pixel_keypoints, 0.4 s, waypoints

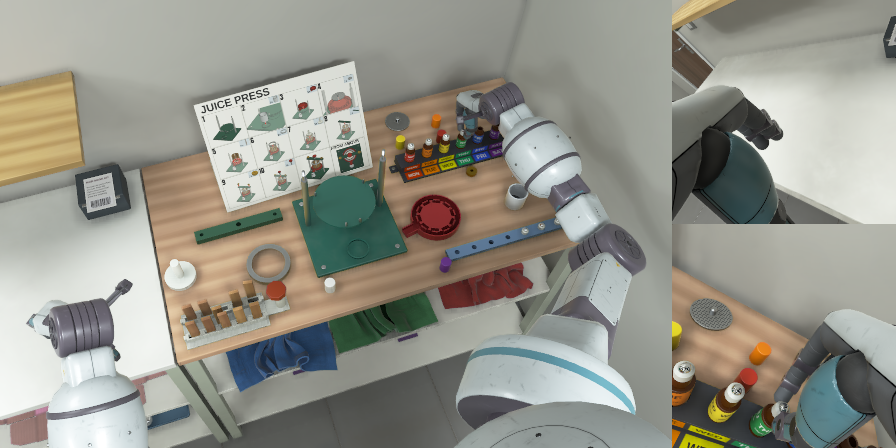R 359 -265 1709, 1 53 85, -18 -84 52, 1, tips 17 42 152, 26 71 155, 9 56 79. L -495 225 1188, 2 53 85, 91 34 -23, 119, tips 21 14 152, 30 -130 154, 6 -130 154. Base. Camera 1406, -1 -54 -84

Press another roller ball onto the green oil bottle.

R635308494627356496626351493t506513497i501486495m499501498 L222630500276689500219648500t500500500i500500500m500500500 B500500500
